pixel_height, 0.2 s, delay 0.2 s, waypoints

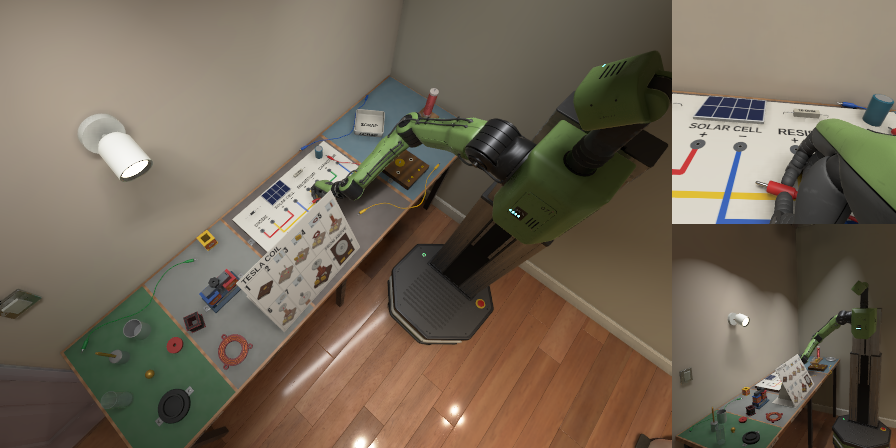R -70 1218 690, -37 90 -22, -49 0 87, 0, tips 17 35 106, 19 56 107, 7 44 69, -10 40 61. Base. Camera 1238, 1 90 44, 100 -1 0

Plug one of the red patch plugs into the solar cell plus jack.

R315199024501500501500t501507497i501493496m500500496r500501496 B500500499
